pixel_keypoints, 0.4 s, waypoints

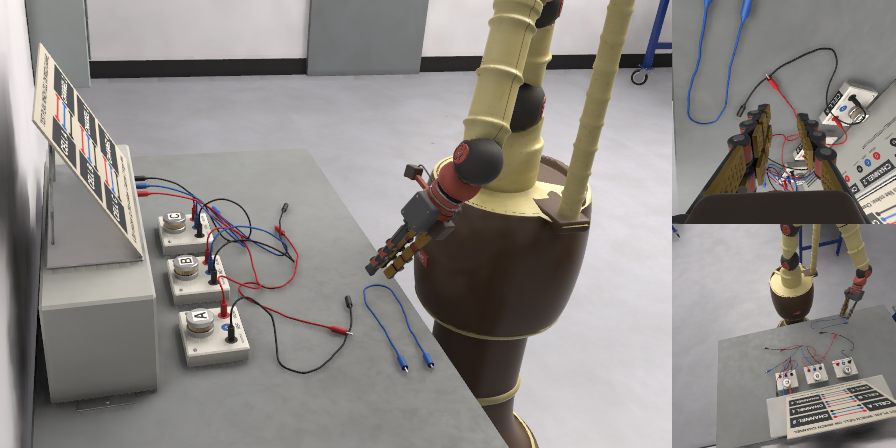R 86 74 1403, -54 64 55, -69 4 -72, 30. Base. Camera 1736, 8 -88 -48

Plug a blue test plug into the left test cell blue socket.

R605525512596602503573605511
